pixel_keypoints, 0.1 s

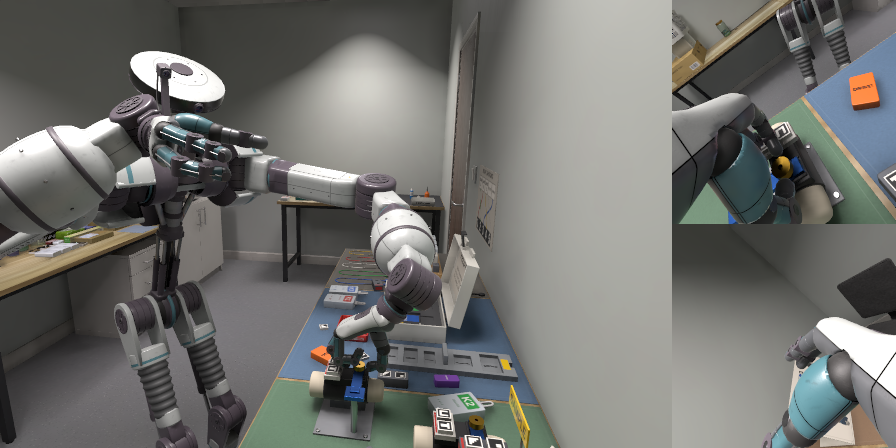R -136 -104 596, 97 21 -11, -18 34 -92, 119, tips 21 -14 152, 30 130 154, 6 130 155. L 49 325 940, 1 97 24, 97 5 -22, 19, tips 24 -30 133, 26 -86 135, 9 -54 93. Base. Camera 626, 0 -97 -22

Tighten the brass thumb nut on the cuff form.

R325365500421377500382404500t500500500 L522641501529715508514718491t500500500i500500500m500500499 B500500500
